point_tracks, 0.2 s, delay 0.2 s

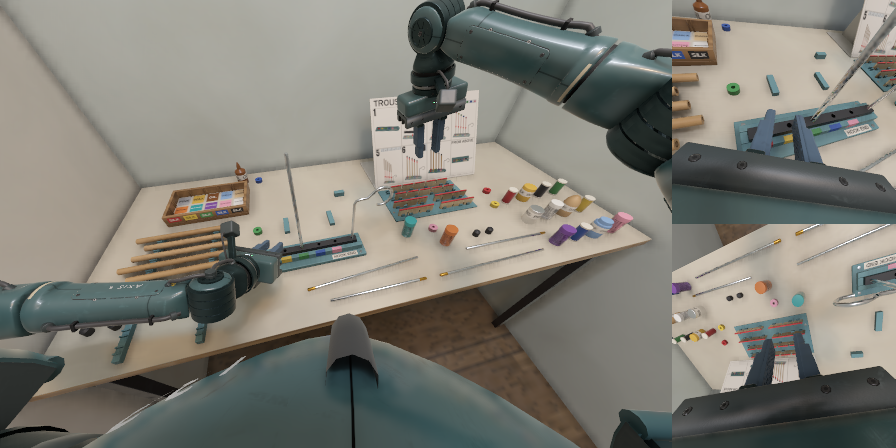R 198 -163 484, 24 63 74, -95 31 4, 26. L -153 54 539, 17 -27 95, 98 14 -13, 24. Base. Head 3 46. Camera 1288, 0 -70 -72
0: (430.2, 87.9, 0.396)
1: (436.6, 144.1, 0.483)
2: (416.2, 151.0, 0.485)
10: (243.9, 268.5, 0.425)
11: (280.0, 246.8, 0.536)
12: (262.9, 244.1, 0.542)
base: (0.000, 0.000, 0.000)
head: (0.049, 0.798)

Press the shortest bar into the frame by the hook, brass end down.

0: (425.8, 117.8, 0.399)
1: (433.4, 165.5, 0.490)
2: (417.0, 176.2, 0.484)
10: (244.2, 268.7, 0.426)
11: (280.2, 246.9, 0.537)
12: (263.0, 244.2, 0.542)
head: (0.052, 0.796)
